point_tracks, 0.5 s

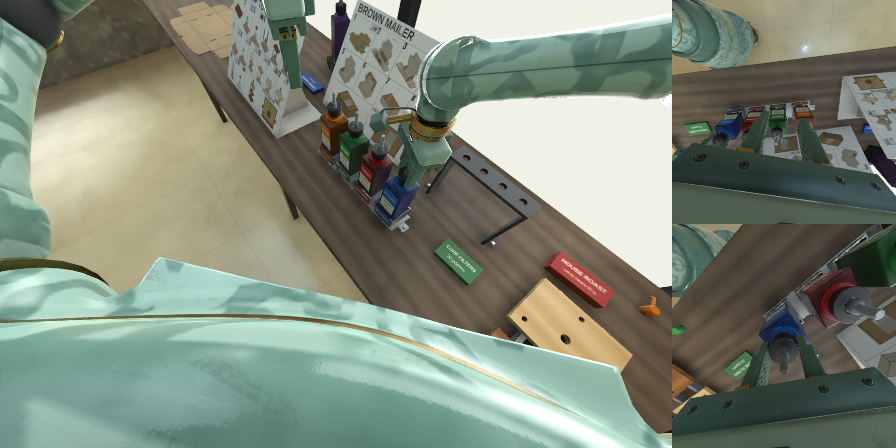R 154 -107 486, 0 44 90, -19 -88 43, 36. L -76 -264 388, 0 43 90, -28 -87 41, 40. Base. Camera 568, 0 -43 -90
0: (426.2, 128.5, 0.378)
1: (410.1, 184.3, 0.474)
2: (401.6, 163.8, 0.498)
10: (273.9, -30.1, 0.279)
11: (287.9, 60.7, 0.400)
12: (294.9, 80.9, 0.375)
base: (0.000, 0.000, 0.000)

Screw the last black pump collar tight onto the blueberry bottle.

0: (426.1, 128.6, 0.379)
1: (410.4, 186.6, 0.472)
2: (401.3, 161.6, 0.501)
10: (274.1, -30.0, 0.280)
11: (288.1, 60.7, 0.400)
12: (295.0, 80.9, 0.376)
